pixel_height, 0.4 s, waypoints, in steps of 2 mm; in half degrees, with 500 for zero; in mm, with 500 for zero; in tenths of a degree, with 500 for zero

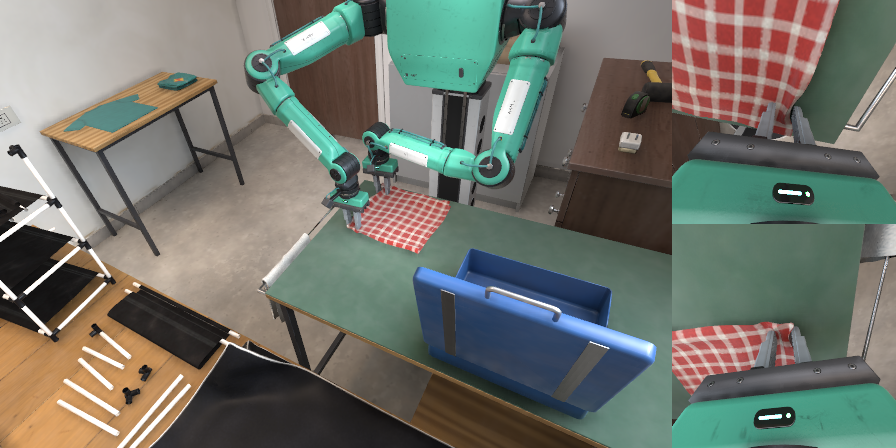R -40 846 978, 4 100 -3, -86 5 51, 23. L 67 846 1144, 5 100 -2, -86 6 50, 25. Base. Camera 1610, -7 65 76, 99 11 0

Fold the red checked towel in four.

R354224381499500500493 L384190380500500500490 B500500500
